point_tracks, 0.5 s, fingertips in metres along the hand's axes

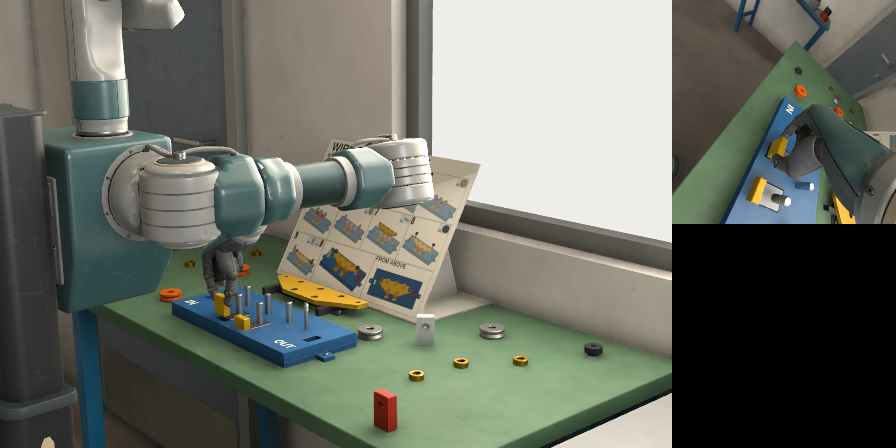R -205 130 1774, 1 97 23, -63 -17 76, 14, tips 15 26 124, 15 66 125, 7 45 63, -10 43 56, -22 42 51. Base. Camera 602, -2 -97 -23
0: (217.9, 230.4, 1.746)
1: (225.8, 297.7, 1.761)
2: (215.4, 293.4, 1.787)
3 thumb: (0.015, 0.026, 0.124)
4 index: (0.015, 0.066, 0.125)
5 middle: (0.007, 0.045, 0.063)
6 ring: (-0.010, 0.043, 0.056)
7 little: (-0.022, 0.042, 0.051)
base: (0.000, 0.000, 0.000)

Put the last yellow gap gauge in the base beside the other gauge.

0: (217.8, 235.4, 1.746)
1: (223.5, 301.6, 1.768)
2: (217.5, 298.9, 1.783)
3 thumb: (0.016, 0.041, 0.120)
4 index: (0.017, 0.052, 0.121)
6 ring: (-0.010, 0.044, 0.055)
7 little: (-0.021, 0.041, 0.052)
